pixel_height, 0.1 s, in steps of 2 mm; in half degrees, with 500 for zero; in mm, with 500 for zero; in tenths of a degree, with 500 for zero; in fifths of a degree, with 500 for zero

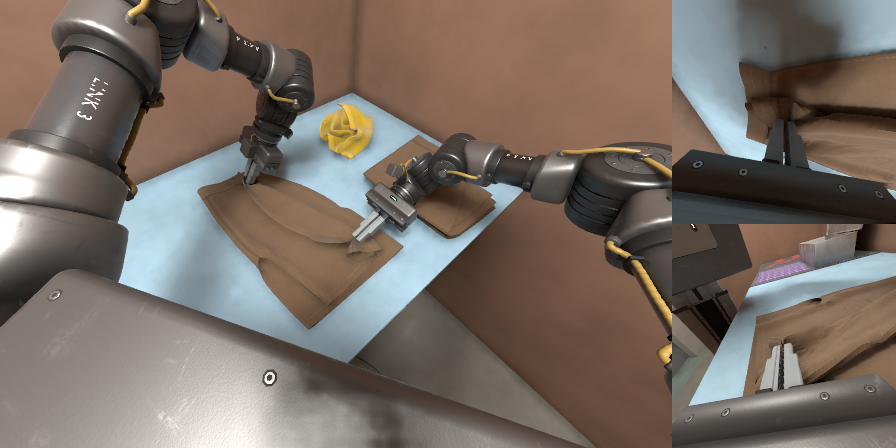R 52 451 291, -73 32 -60, -64 0 77, 3. L -232 456 479, -50 85 -19, 62 20 -76, 4. Base. Head 17 54. Camera 1349, 0 81 58, 100 0 0

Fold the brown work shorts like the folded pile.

R351234464504500496498 L241175455502500495498 B500500500 E500500
